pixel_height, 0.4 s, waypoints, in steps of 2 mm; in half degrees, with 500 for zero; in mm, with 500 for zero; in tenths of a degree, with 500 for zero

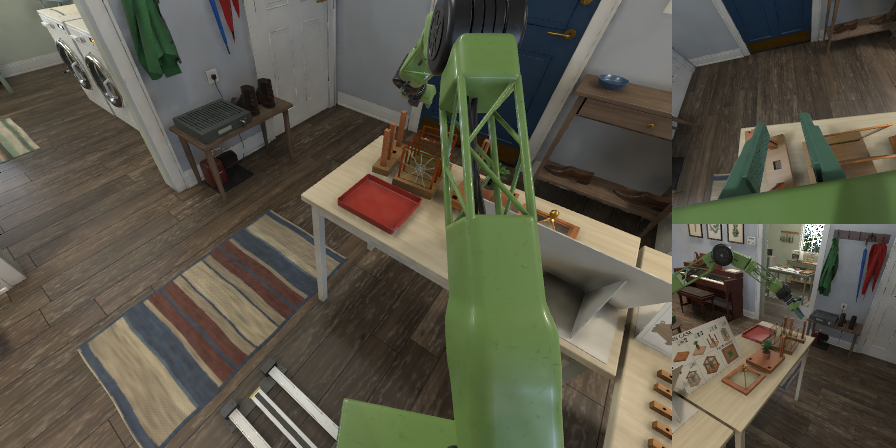R 326 535 1133, 40 68 62, 84 0 -54, 40. Base. Camera 1557, 0 73 69, 100 0 0

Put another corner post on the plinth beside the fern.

R406097513501496500500 B500500500
